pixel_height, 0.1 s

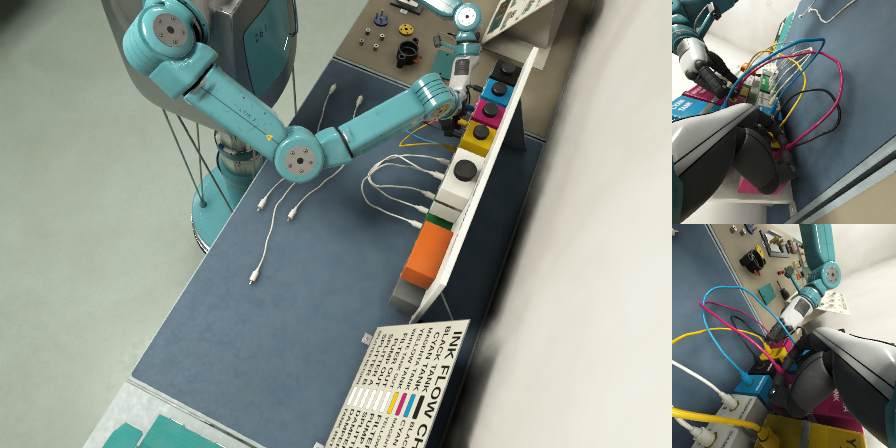R 331 945 708, 38 91 -18, 41 0 91, 2, tips 20 34 107, 20 56 107, 7 45 62. L 386 1039 829, 32 89 -32, 35 20 92, 1, tips 17 -35 106, 20 -56 109, 7 -46 62. Base. Camera 1088, 5 90 43, 100 -6 0

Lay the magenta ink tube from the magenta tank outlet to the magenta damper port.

R457127143500500500498t500508497i501492495m500500500 L463111049500499501499t502487493i501513492m500501501
